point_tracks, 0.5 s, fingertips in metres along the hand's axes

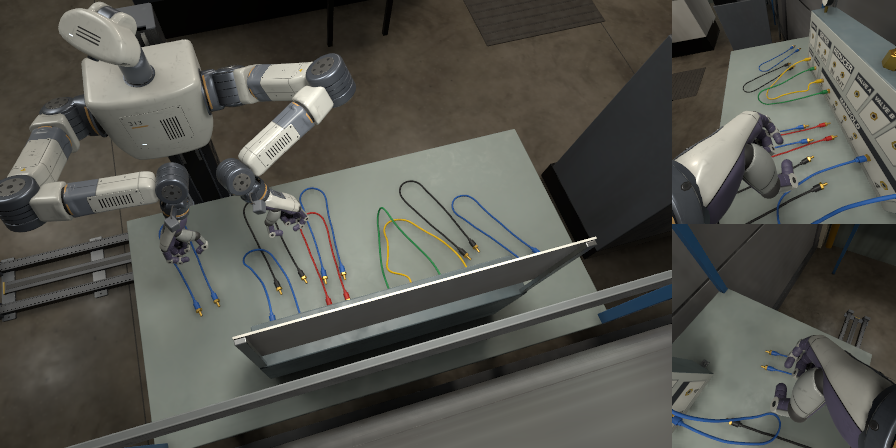R -350 82 1191, 50 57 66, -84 49 21, 14, tips 17 27 106, 18 68 108, 6 44 75, -10 40 66, -21 39 60. L -123 25 1222, 2 78 62, -90 29 -34, 15, tips 17 -26 106, 17 -68 108, 6 -43 74, -10 -40 66, -21 -39 59. Base. Camera 1350, 2 -39 -92
0: (159.6, 229.0, 1.112)
1: (200.5, 252.5, 1.188)
2: (189.7, 259.1, 1.195)
3 thumb: (0.017, 0.027, 0.106)
4 index: (0.018, 0.068, 0.108)
5 middle: (0.006, 0.044, 0.075)
6 ring: (-0.010, 0.040, 0.066)
7 little: (-0.021, 0.039, 0.060)
10: (282.9, 194.2, 1.148)
11: (280.6, 234.6, 1.216)
12: (293.2, 230.6, 1.228)
13 thumb: (0.017, -0.026, 0.106)
14 index: (0.017, -0.068, 0.108)
15 middle: (0.006, -0.043, 0.074)
16 ring: (-0.010, -0.040, 0.066)
17 little: (-0.021, -0.039, 0.059)
base: (0.000, 0.000, 0.000)

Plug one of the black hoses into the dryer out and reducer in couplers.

0: (160.6, 228.5, 1.113)
1: (201.2, 252.2, 1.188)
2: (190.5, 258.7, 1.195)
4 index: (0.017, 0.068, 0.109)
5 middle: (0.005, 0.044, 0.074)
7 little: (-0.021, 0.039, 0.059)
10: (283.7, 193.9, 1.149)
11: (281.3, 234.3, 1.217)
12: (293.9, 230.3, 1.229)
17 little: (-0.021, -0.040, 0.059)
base: (0.000, -0.013, 0.000)
